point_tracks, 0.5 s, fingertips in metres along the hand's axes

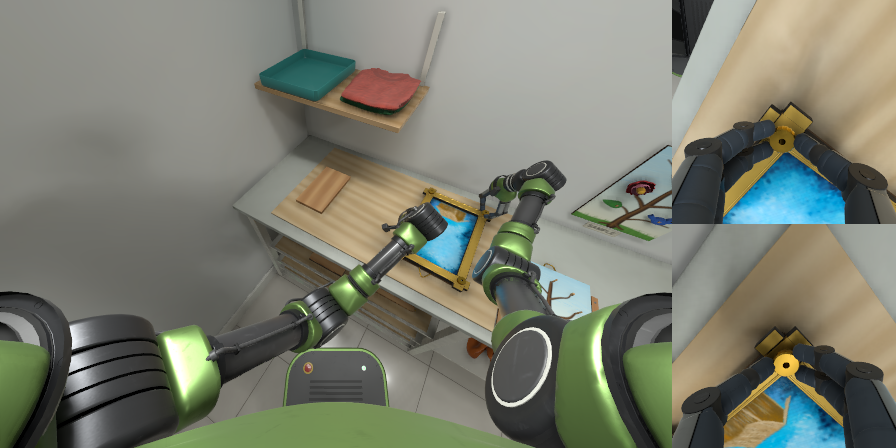R 580 -50 864, 2 61 79, 33 75 -58, 17, tips 0 -17 145, 12 17 146, -12 17 146. L 223 77 777, -1 62 79, 1 -79 62, 17, tips 0 18 145, 12 -17 146, -12 -17 146. Base. Head 0 55. Camera 1538, 0 -57 -82
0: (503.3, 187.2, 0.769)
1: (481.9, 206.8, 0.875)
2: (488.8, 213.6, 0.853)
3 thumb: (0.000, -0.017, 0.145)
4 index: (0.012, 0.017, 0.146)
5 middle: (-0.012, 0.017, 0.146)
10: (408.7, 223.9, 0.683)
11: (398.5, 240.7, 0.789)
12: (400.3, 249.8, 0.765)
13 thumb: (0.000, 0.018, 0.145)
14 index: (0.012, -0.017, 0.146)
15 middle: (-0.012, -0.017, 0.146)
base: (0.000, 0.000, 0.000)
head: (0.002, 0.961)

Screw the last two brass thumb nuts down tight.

0: (503.9, 186.7, 0.765)
1: (481.8, 205.3, 0.874)
2: (489.1, 213.9, 0.848)
3 thumb: (0.000, -0.022, 0.145)
4 index: (0.012, 0.021, 0.146)
5 middle: (-0.012, 0.021, 0.146)
10: (408.7, 223.6, 0.680)
11: (399.0, 239.2, 0.788)
12: (399.8, 250.0, 0.762)
13 thumb: (0.000, 0.021, 0.145)
14 index: (0.012, -0.021, 0.146)
15 middle: (-0.012, -0.021, 0.146)
base: (0.000, 0.000, -0.001)
head: (0.001, 0.960)
